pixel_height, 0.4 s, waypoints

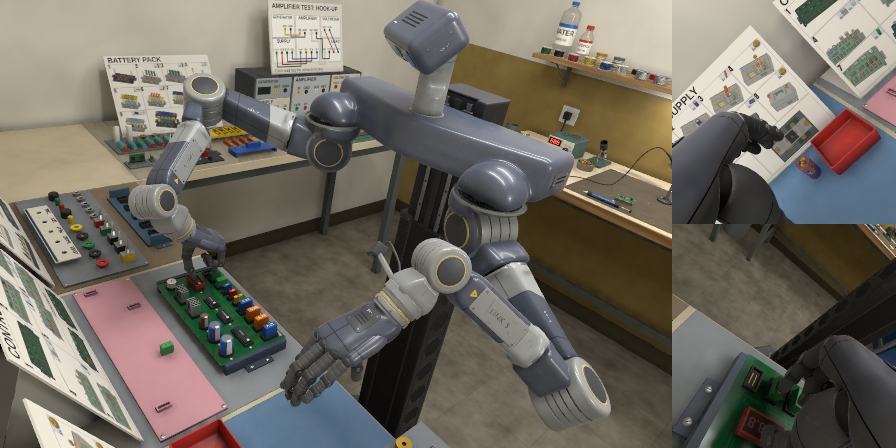R -206 680 949, 0 100 1, 77 -1 63, 22, tips 15 21 124, 16 72 125, 6 44 73, -10 40 66, -21 40 59. L 60 549 531, -17 98 -9, 86 20 48, 96, tips 15 12 123, 21 -106 124, 4 -106 125, -13 -107 122, -28 -104 102. Base. Camera 741, 7 48 87, 99 -14 0

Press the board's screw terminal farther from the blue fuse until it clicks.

R203276042500500501499t500500500i499501500m500500500r500500500l500499501 L323379191 B499500500
